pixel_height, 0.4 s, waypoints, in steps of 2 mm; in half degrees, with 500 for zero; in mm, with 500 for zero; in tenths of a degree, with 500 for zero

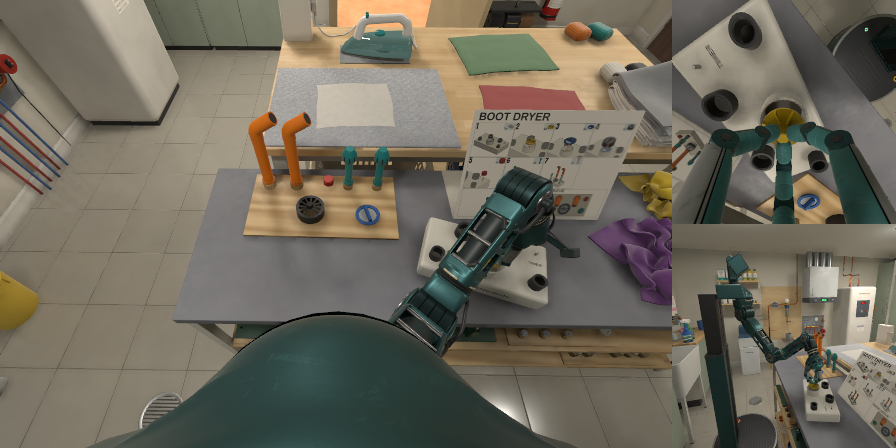R 365 607 322, -1 100 0, -97 -1 -23, 9, tips 0 -14 150, 11 6 150, -10 6 150. Base. Camera 1535, 0 84 55, 100 0 0

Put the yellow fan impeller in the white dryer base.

R494251461500500499491t500508496i489494494m511493493 B500500500
